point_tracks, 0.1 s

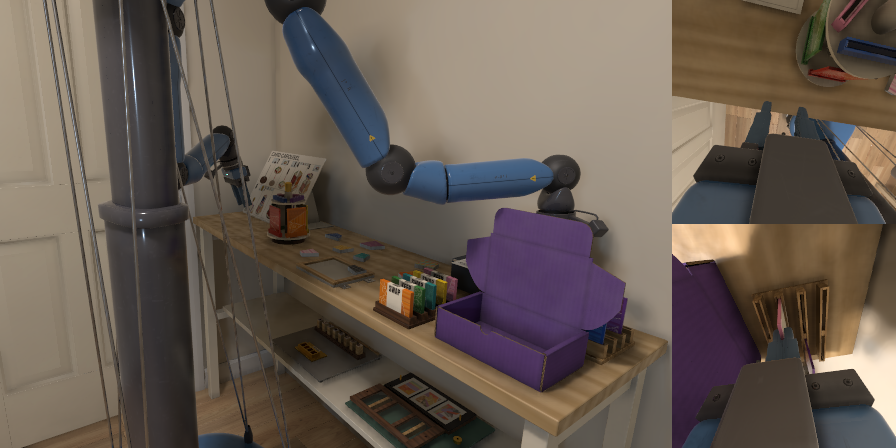R 432 124 885, 3 98 17, 82 -12 56, 3. L -309 -75 1486, 22 89 40, 59 21 -78, 36. Base. Camera 1253, 2 -97 -23
0: (553.9, 226.2, 0.864)
1: (547.3, 286.3, 0.879)
2: (553.5, 284.0, 0.891)
10: (232.0, 167.1, 1.438)
11: (246.7, 202.1, 1.464)
12: (239.6, 199.4, 1.508)
base: (0.000, 0.000, 0.000)

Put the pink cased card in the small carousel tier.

0: (555.1, 218.4, 0.861)
1: (548.8, 278.7, 0.876)
2: (554.3, 276.8, 0.887)
10: (231.9, 167.2, 1.438)
11: (246.6, 202.1, 1.464)
12: (239.5, 199.4, 1.508)
